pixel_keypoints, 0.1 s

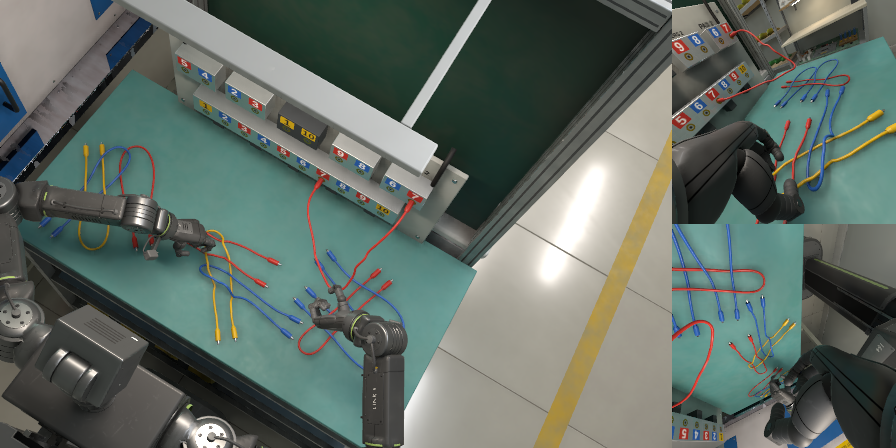R -28 143 1497, -35 -78 52, -68 59 43, 14, tips 14 21 90, 14 58 92, 5 37 62, -8 34 56, -18 32 50. L -330 69 1675, -5 54 84, -97 18 -17, 14, tips 15 -20 91, 15 -58 91, 5 -37 62, -9 -34 55, -18 -33 50. Base. Camera 1710, 13 -37 -92

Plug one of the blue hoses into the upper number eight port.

R478673493465596502450612495t500500500i499500500m500500500r500500500l500500500 L355509521351551519369547520t500501501i500499500m500500500r500500500l501500500 B500500500
